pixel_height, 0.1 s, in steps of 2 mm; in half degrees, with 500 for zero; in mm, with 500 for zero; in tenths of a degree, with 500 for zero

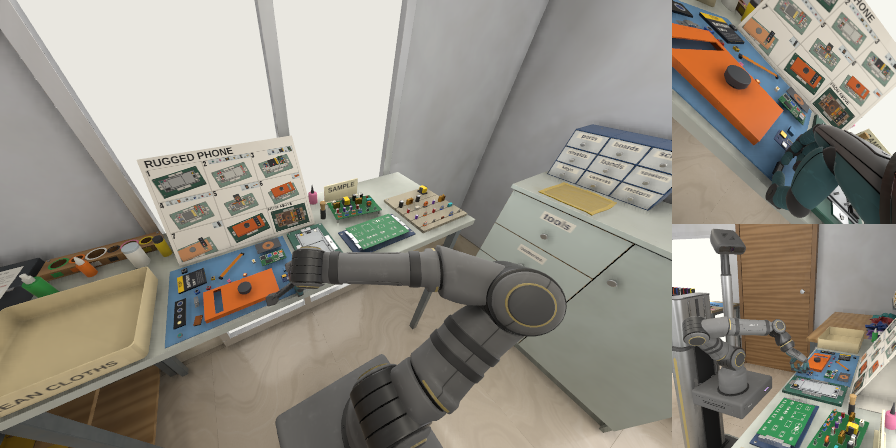R -103 498 351, 0 100 0, -42 0 91, 5, tips 14 26 90, 15 50 92, 5 36 58. Base. Camera 1352, 0 63 78, 100 0 0

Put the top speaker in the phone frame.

R296284428500495500497t500502499i500499499m500500500 B500500500
